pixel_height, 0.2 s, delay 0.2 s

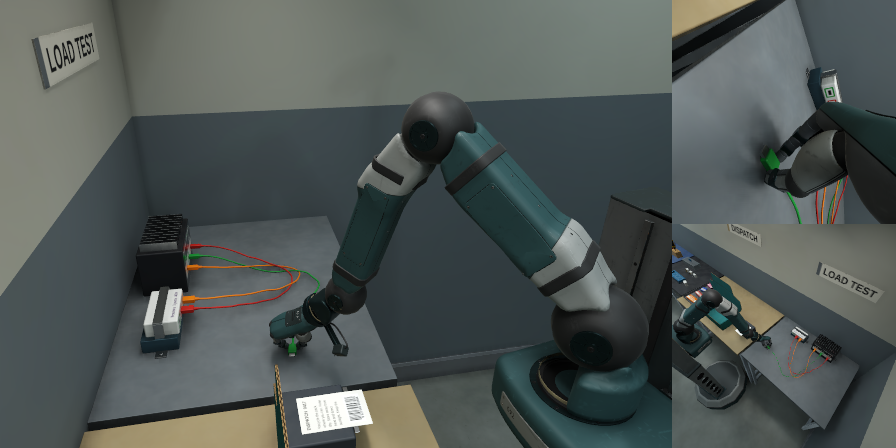R -95 690 855, 1 88 48, -100 -1 2, 5, tips 15 32 125, 15 60 126, 6 44 67. Base. Camera 705, 0 43 90, 100 0 0

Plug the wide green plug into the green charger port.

R291343013461546509495t500508498i501492498m500501498 B500500500
